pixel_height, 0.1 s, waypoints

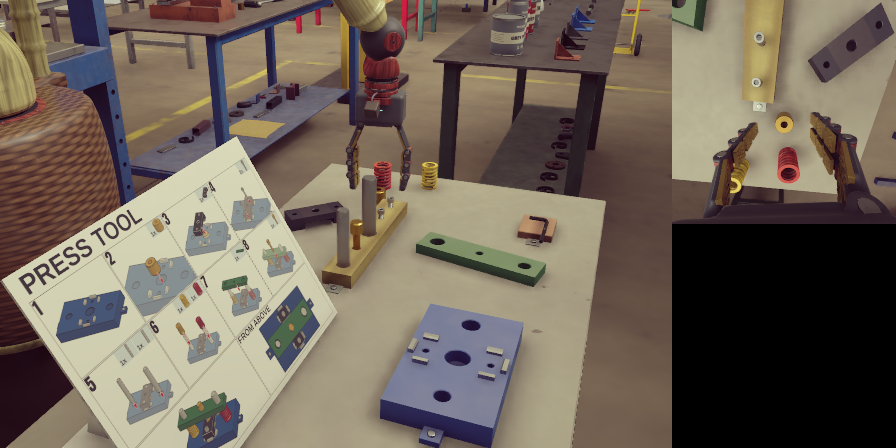R 78 520 1253, -1 100 -1, -97 -1 22, 84. Base. Camera 567, -1 44 90, 100 1 0

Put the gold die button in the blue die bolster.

R378181042502499499500 B500500500
